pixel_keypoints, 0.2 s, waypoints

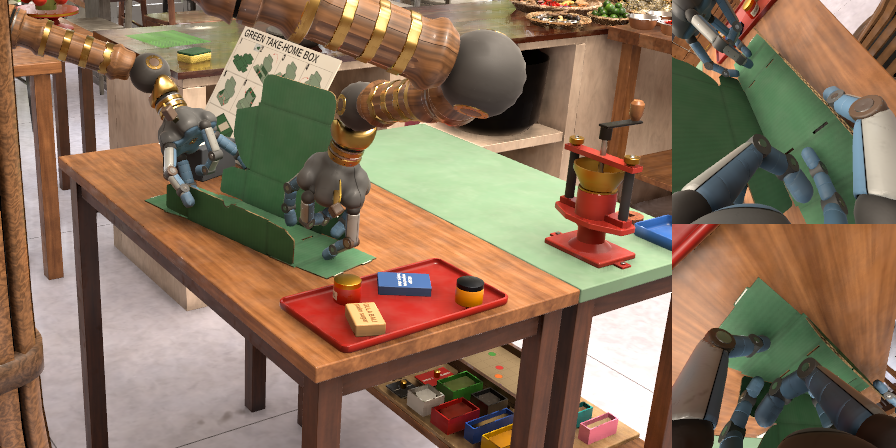R -40 25 1803, -29 77 56, -66 -59 46, 80, tips 0 -40 178, -26 0 113, 0 60 179, -60 0 179. L -227 -74 1967, 53 82 -20, -67 26 -69, 150, tips 0 86 183, -26 0 114, -1 -84 182, -49 4 178. Base. Camera 724, 4 -93 -37

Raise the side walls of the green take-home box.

R493437514494543514449488511t500483503i500500501m500500500r499500500 L335373494342461497396429497t500498500i500500501m503504500r491502501 B500500500
